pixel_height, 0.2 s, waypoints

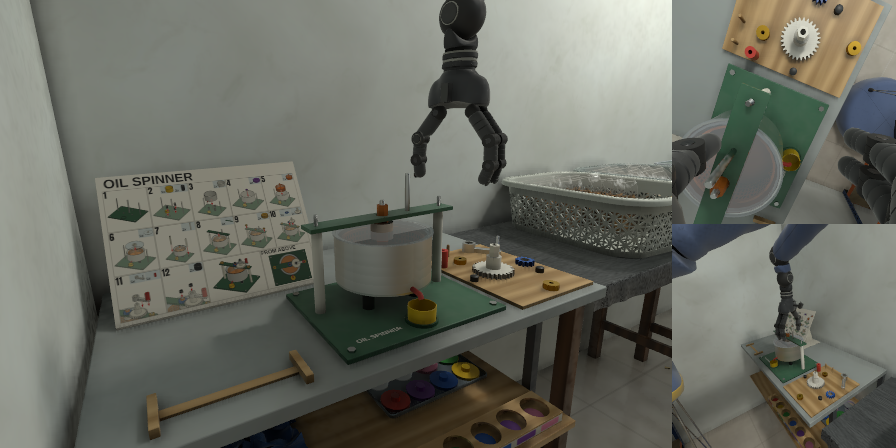R 219 95 732, -2 100 0, 72 1 -70, 118, tips 0 -74 177, 15 68 178, -15 66 178. Base. Camera 353, -1 25 97, 100 4 0

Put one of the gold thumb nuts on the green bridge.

R477177242500486499483t500507500i500488500m500487500 B500500500
